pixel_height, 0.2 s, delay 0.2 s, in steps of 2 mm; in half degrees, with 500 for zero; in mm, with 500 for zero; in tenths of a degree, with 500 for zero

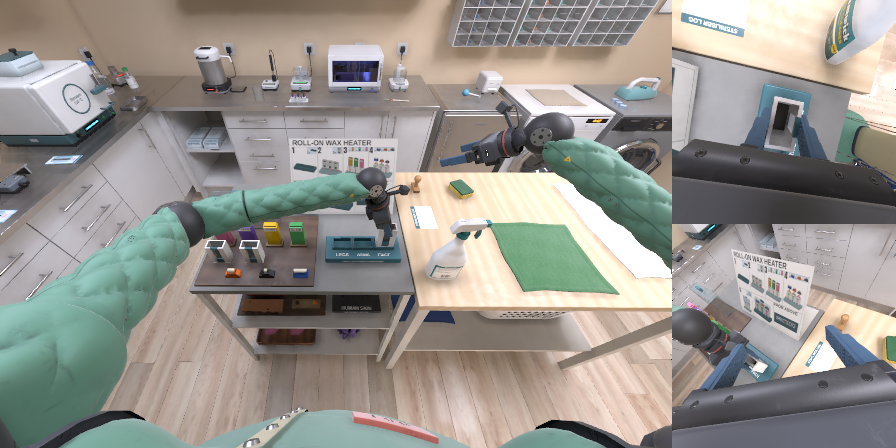R 341 409 633, -58 60 55, 72 6 69, 110. L 173 646 559, 37 93 -1, -2 0 -100, 36. Base. Camera 1671, 0 74 67, 100 0 0

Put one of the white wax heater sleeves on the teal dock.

R455154631 L387229508500500500488 B500500500
